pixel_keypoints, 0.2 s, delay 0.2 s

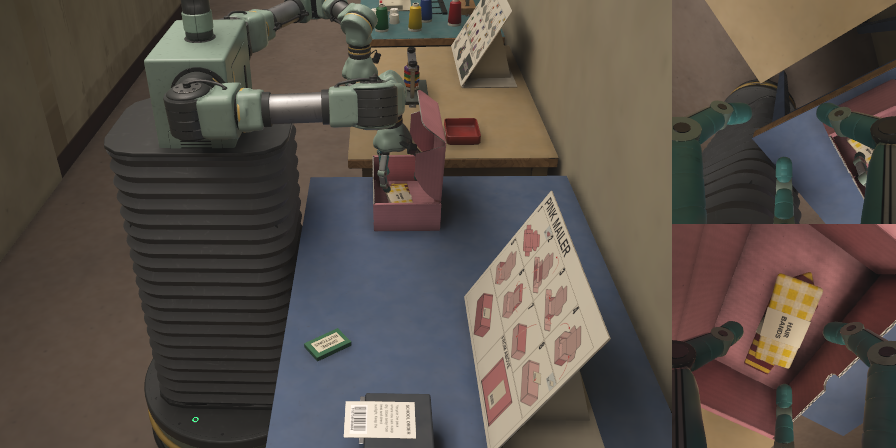R 153 -118 1832, 14 83 54, -99 10 10, 84, tips 0 -51 147, 43 25 147, -43 25 147. L 67 -316 1982, 4 84 54, 100 0 -6, 69, tips 0 43 144, 37 -21 144, -37 -21 144. Base. Camera 980, -4 -84 -54

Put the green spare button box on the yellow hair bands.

R526355465556418464507423468t500492500i508505500m492504500 L523264500538326500508327500t500499499i501500501m500499500 B500500500
